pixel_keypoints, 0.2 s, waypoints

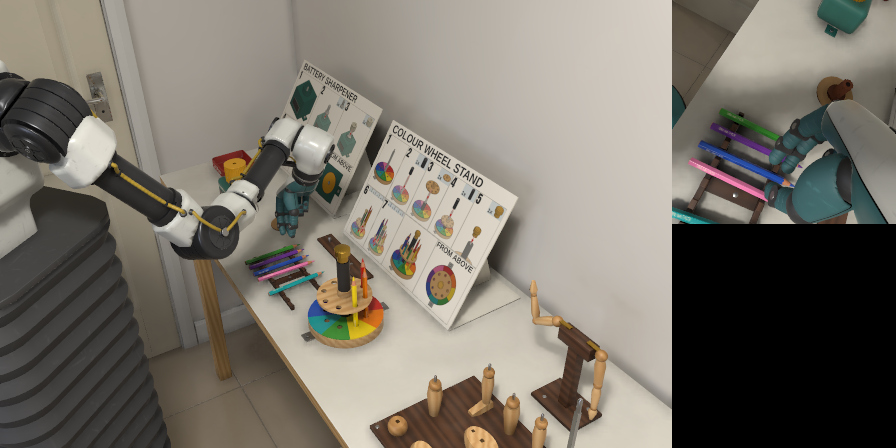R -105 14 1523, -2 98 20, -42 -19 88, 15, tips 15 32 124, 23 62 126, 7 61 126, -10 40 66, -21 39 59. Base. Camera 1746, -5 -83 -55

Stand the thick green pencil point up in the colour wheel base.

R446436528448515529444511525t500500500i500499500m500502500r500500500l500500500 B500500500
